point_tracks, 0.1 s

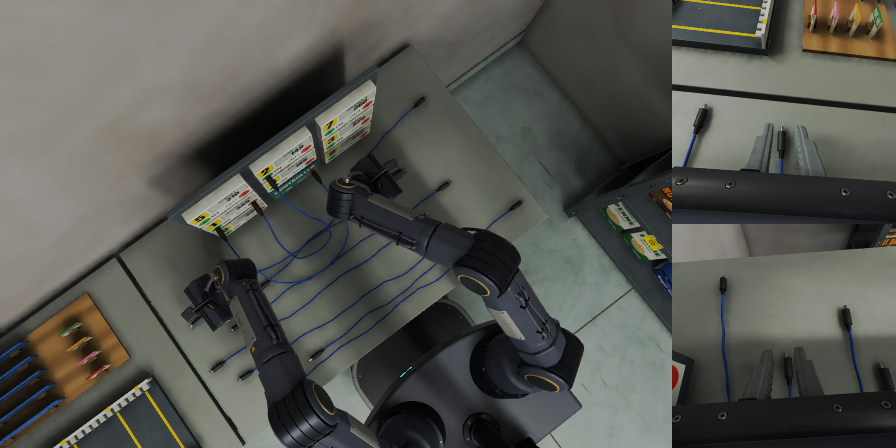R 143 -128 1222, 57 -35 75, 62 78 -11, 22. L -325 219 1186, -55 52 65, -61 -79 11, 22. Base. Camera 1260, -2 -12 -99
0: (369.4, 183.3, 1.132)
1: (390.2, 161.6, 1.224)
2: (401.4, 175.2, 1.219)
10: (213.8, 296.5, 1.108)
11: (187.4, 311.4, 1.189)
12: (198.2, 326.3, 1.184)
base: (0.000, 0.000, 0.000)

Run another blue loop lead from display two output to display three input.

0: (369.3, 183.4, 1.132)
1: (390.1, 161.7, 1.224)
2: (401.4, 175.3, 1.219)
